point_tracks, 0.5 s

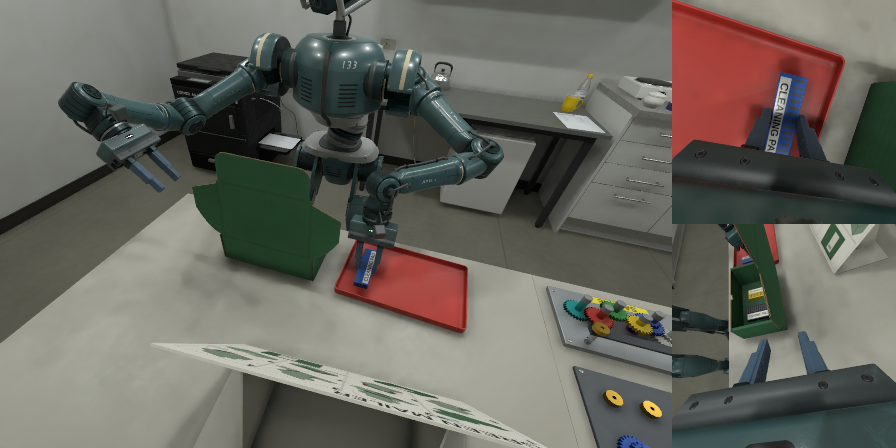R -378 -97 684, 64 71 31, -29 59 -75, 40. L 77 105 774, -14 91 39, -95 -23 19, 34. Base. Camera 1387, 6 -77 -63
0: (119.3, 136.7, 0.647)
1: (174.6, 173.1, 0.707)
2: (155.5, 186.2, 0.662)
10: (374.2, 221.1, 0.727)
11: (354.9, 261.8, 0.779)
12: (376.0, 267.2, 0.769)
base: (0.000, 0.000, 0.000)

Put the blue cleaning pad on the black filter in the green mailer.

0: (119.4, 136.5, 0.647)
1: (174.6, 173.0, 0.707)
2: (155.5, 186.1, 0.662)
10: (379.6, 198.0, 0.690)
11: (365.9, 244.1, 0.739)
12: (374.0, 246.1, 0.735)
